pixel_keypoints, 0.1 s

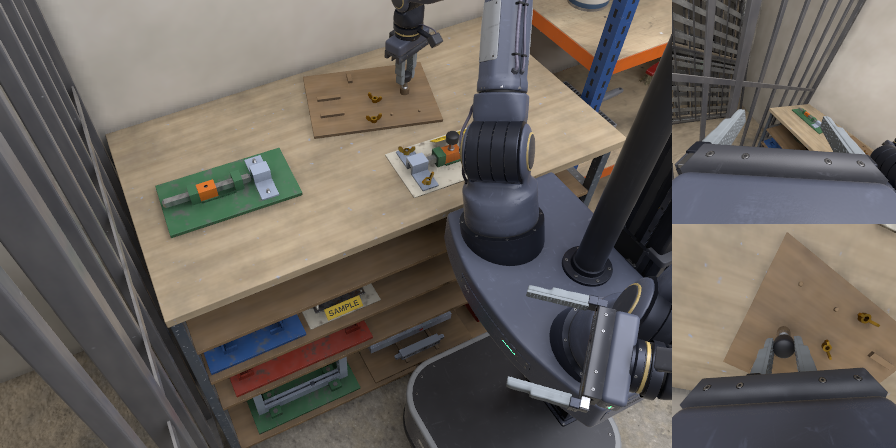R 174 -371 1519, 4 64 77, -70 57 -43, 28. L 241 143 765, -93 -21 32, 31 -89 33, 110. Base. Camera 1003, -4 -64 -77

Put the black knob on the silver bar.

R570205489570266486566272493 L790707500699596500677742500 B500500500
